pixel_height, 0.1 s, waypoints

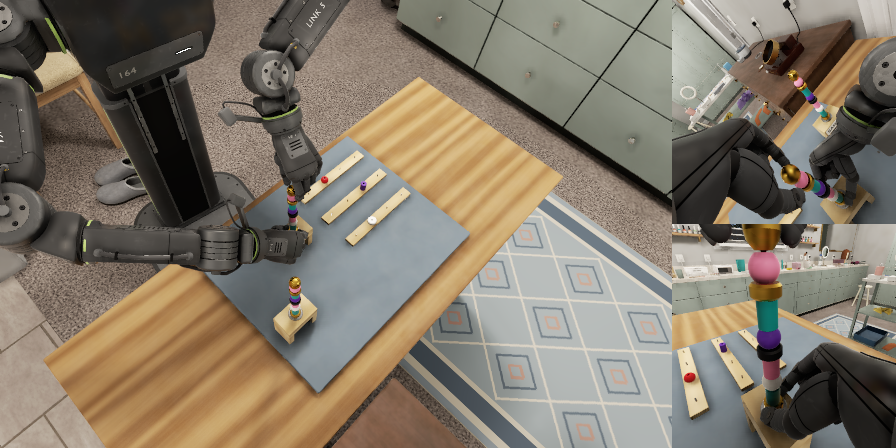R -28 805 439, 14 76 63, 98 -1 -20, 8, tips 17 23 104, 14 49 104, 5 38 52, -8 36 47, -18 35 43. L -29 662 448, -1 100 1, -54 -1 84, 14, tips 13 -21 104, 13 -58 105, 6 -36 61, -8 -33 53, -18 -34 48. Base. Camera 892, 6 87 50, 100 -7 0

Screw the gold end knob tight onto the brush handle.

R293233079500499503492t497515496i501488495m500500500r500500500l501499501 L292188230500432499499t500500500i501501501m500500500r500500502l500500500 B500500500
